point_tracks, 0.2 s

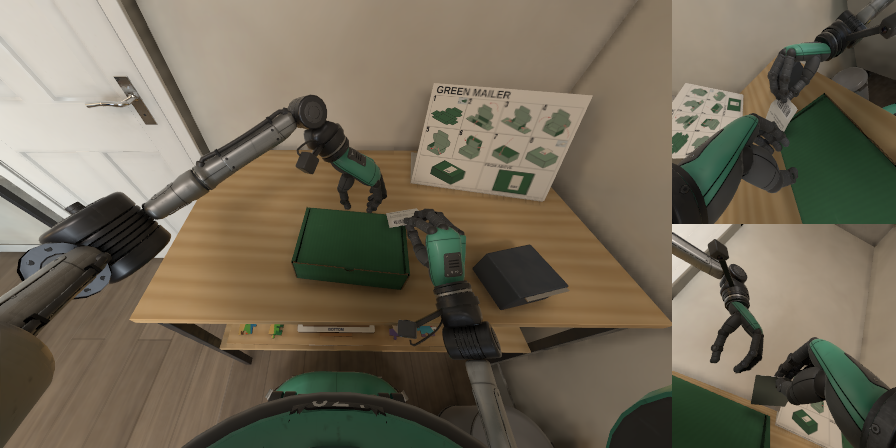R 155 2 465, -24 -46 85, 6 -89 -46, 0, tips 15 43 123, 21 53 125, 4 57 124, -12 57 121, -27 52 109. L 52 -42 509, 0 63 78, -99 -9 7, 34, tips 15 -22 125, 21 -71 125, 4 -72 125, -12 -73 121, -27 -75 109. Base. Head 1 45. Camera 518, 0 -63 -77
0: (448.6, 258.1, 0.363)
1: (408.5, 228.1, 0.470)
2: (410.5, 219.6, 0.461)
3: (0.015, 0.043, 0.123)
4: (0.021, 0.053, 0.125)
5: (0.004, 0.057, 0.124)
6: (-0.012, 0.057, 0.121)
7: (-0.027, 0.052, 0.109)
10: (363.2, 159.7, 0.416)
11: (346.0, 203.5, 0.511)
12: (370.0, 205.6, 0.507)
13: (0.015, -0.022, 0.125)
14: (0.021, -0.071, 0.125)
15: (0.004, -0.072, 0.125)
16: (-0.012, -0.073, 0.121)
17: (-0.027, -0.075, 0.109)
base: (0.000, 0.000, 0.000)
head: (0.012, 0.789)

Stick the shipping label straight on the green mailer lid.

0: (443.1, 256.9, 0.366)
1: (404.1, 227.5, 0.473)
2: (406.0, 219.0, 0.464)
3: (0.016, 0.051, 0.120)
4: (0.020, 0.046, 0.123)
5: (0.004, 0.055, 0.123)
6: (-0.012, 0.056, 0.121)
10: (363.2, 159.7, 0.416)
11: (346.0, 203.5, 0.511)
12: (370.1, 205.5, 0.507)
13: (0.015, -0.022, 0.124)
14: (0.021, -0.072, 0.125)
head: (0.009, 0.788)
